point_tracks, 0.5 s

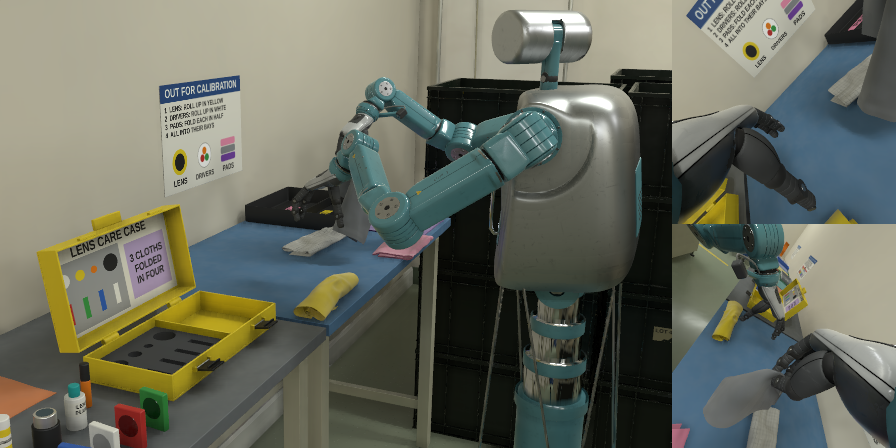R 41 -159 2078, -8 98 19, -71 8 -70, 0, tips 17 42 123, 24 56 125, 4 54 124. L -40 -13 1917, -5 96 28, 88 18 -44, 96, tips 15 11 123, 21 -104 125, 4 -104 125. Base. Camera 1462, 1 -97 -26
0: (354.3, 118.0, 2.055)
1: (353.1, 163.1, 2.085)
2: (347.9, 163.3, 2.071)
3: (0.017, 0.042, 0.123)
4: (0.024, 0.056, 0.125)
5: (0.004, 0.054, 0.124)
10: (321.1, 170.1, 1.884)
11: (339.5, 222.0, 1.892)
12: (298.4, 213.8, 1.942)
13: (0.015, 0.011, 0.123)
14: (0.021, -0.104, 0.125)
15: (0.004, -0.104, 0.125)
base: (0.000, 0.000, 0.000)

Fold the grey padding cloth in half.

0: (354.4, 118.0, 2.055)
1: (353.1, 163.1, 2.084)
2: (347.9, 163.3, 2.071)
3: (0.018, 0.065, 0.112)
4: (0.020, 0.038, 0.117)
5: (0.004, 0.048, 0.120)
13: (0.015, 0.011, 0.124)
